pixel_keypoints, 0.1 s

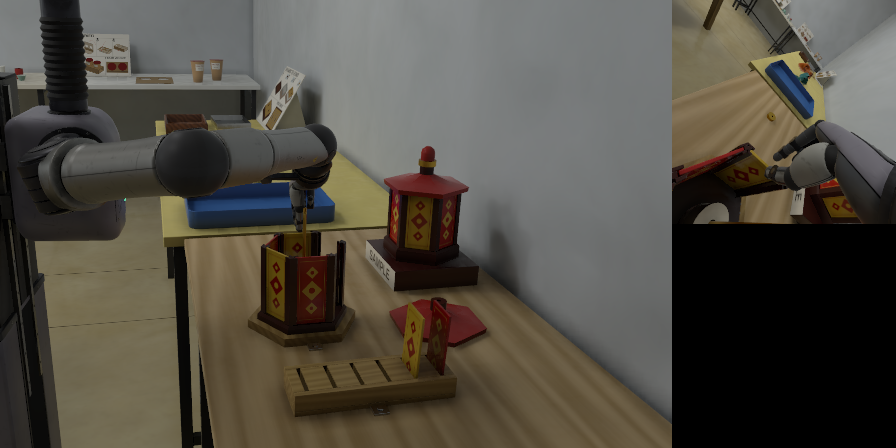R -70 -3 1250, -5 92 38, -17 -38 91, 4, tips 12 26 105, 13 48 107, 5 37 57, -8 35 51. Base. Camera 564, 4 -95 -31

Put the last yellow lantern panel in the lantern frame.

R469355471468456470467448475t501498499i499507499m500500504r500499504 B500500500
